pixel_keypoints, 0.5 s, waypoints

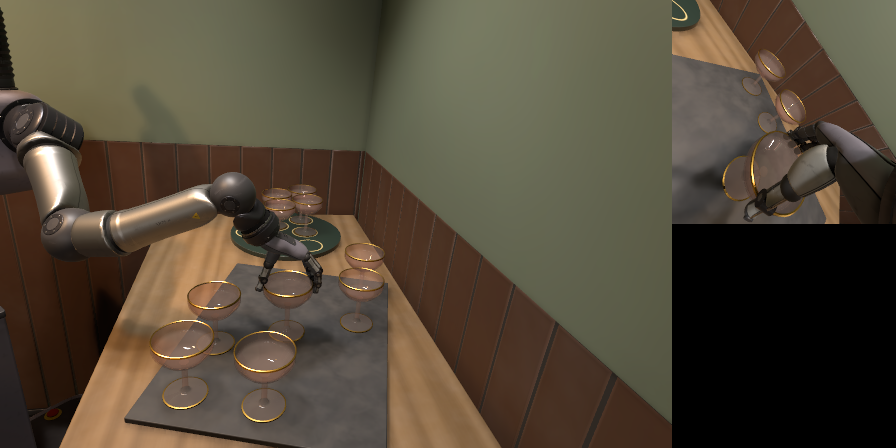R -86 109 774, -9 92 37, 95 -3 30, 81, tips 13 -11 103, 18 89 104, 3 86 106, -11 84 103. Base. Camera 525, 8 -92 -37

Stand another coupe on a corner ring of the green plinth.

R470431740447509729485505727t498531503i499484504m501490501r500495501 B500500500
